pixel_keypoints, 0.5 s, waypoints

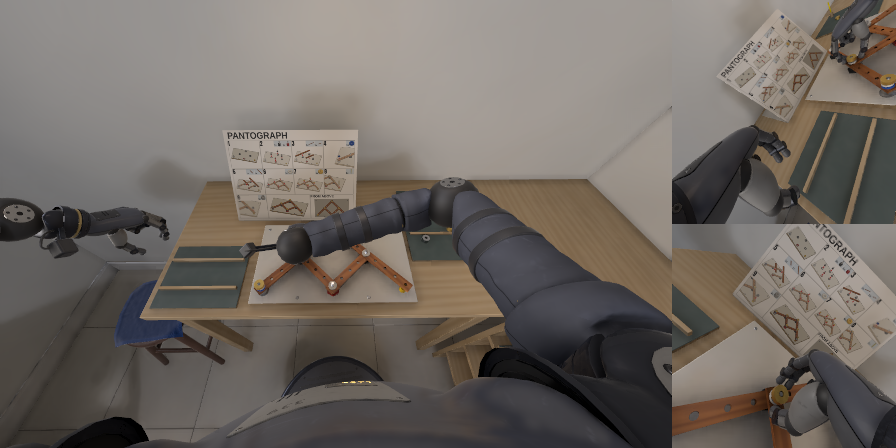R -107 79 655, 0 61 80, -13 -79 60, 30, tips 15 24 124, 24 69 126, 6 69 125, -10 40 63, -22 39 59. L -475 48 578, 0 60 80, -56 66 -50, 41, tips 15 -19 124, 24 -75 125, 6 -75 125, -10 -40 65, -21 -39 59. Base. Head -9 53. Camera 640, 0 -61 -80

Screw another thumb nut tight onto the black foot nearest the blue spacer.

R456503498472545510454533488t500500500i500500500m500500500r500500503l500500500 L279483499303541496328513503t500500500i500500500m500500500r500500500l500499499 B500500500
